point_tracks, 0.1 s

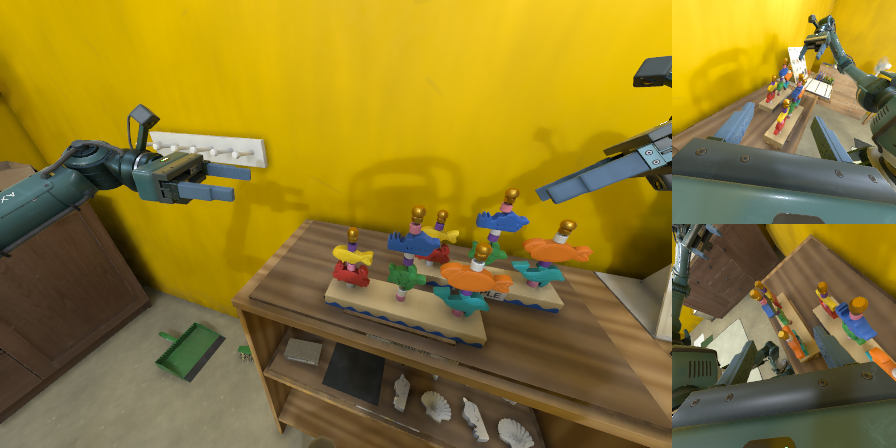R 296 -43 304, -71 43 56, 57 -12 81, 80. L -170 -69 380, 99 11 12, 4 52 -85, 80. Base. Camera 409, 0 -86 -52
0: (696.3, 132.9, 0.236)
1: (563.0, 191.1, 0.263)
2: (546.4, 190.9, 0.344)
10: (158.3, 172.3, 0.366)
11: (223.3, 194.3, 0.337)
12: (243.6, 172.4, 0.422)
base: (0.000, 0.000, 0.000)

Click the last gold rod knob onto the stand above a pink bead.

0: (734.0, 156.1, 0.245)
1: (611.4, 200.8, 0.256)
2: (566.4, 190.3, 0.344)
10: (158.4, 172.3, 0.366)
11: (223.5, 194.4, 0.337)
12: (243.8, 172.4, 0.422)
